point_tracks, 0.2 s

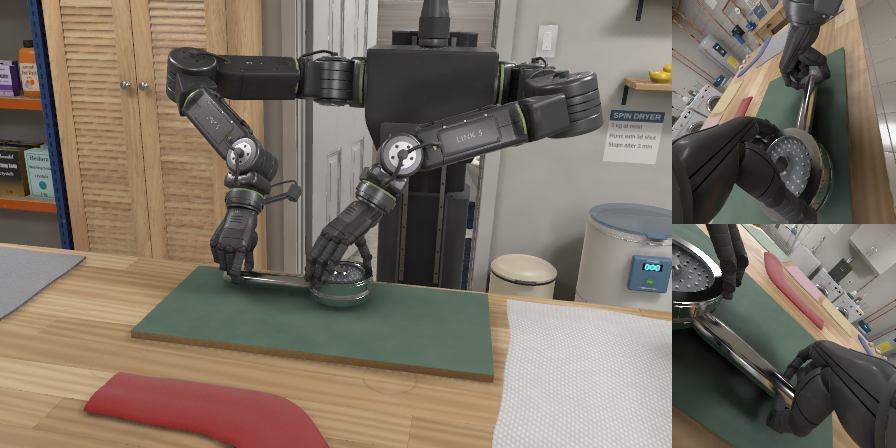R -153 93 1011, -2 94 33, -21 32 -92, 12, tips 14 22 91, 15 54 92, 6 38 53, -9 36 47, -18 35 43. L 8 76 974, 0 94 34, 86 -17 47, 81, tips 13 10 103, 18 -95 100, 3 -95 102, -11 -93 101, -23 -89 85. Camera 446, 2 -94 -33
0: (239.2, 210.4, 0.971)
1: (245.2, 275.8, 1.026)
2: (238.3, 283.7, 0.996)
3: (0.014, 0.022, 0.091)
4: (0.015, 0.054, 0.092)
5: (0.006, 0.038, 0.053)
6: (-0.009, 0.036, 0.047)
7: (-0.018, 0.035, 0.043)
10: (340.2, 198.5, 0.933)
11: (367.0, 264.2, 0.997)
12: (312.3, 277.6, 0.950)
13: (0.013, 0.010, 0.103)
14: (0.018, -0.095, 0.100)
15: (0.003, -0.095, 0.102)
16: (-0.011, -0.093, 0.101)
17: (-0.023, -0.089, 0.085)

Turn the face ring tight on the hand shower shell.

0: (238.9, 211.0, 0.972)
1: (243.6, 277.9, 1.020)
2: (239.3, 282.8, 1.002)
3: (0.015, 0.038, 0.083)
4: (0.018, 0.037, 0.081)
7: (-0.018, 0.034, 0.043)
10: (342.9, 199.3, 0.932)
11: (372.5, 272.9, 0.970)
12: (310.9, 271.0, 0.974)
13: (0.012, -0.017, 0.105)
14: (0.017, -0.076, 0.105)
15: (0.004, -0.083, 0.104)
16: (-0.010, -0.087, 0.102)
17: (-0.023, -0.090, 0.085)
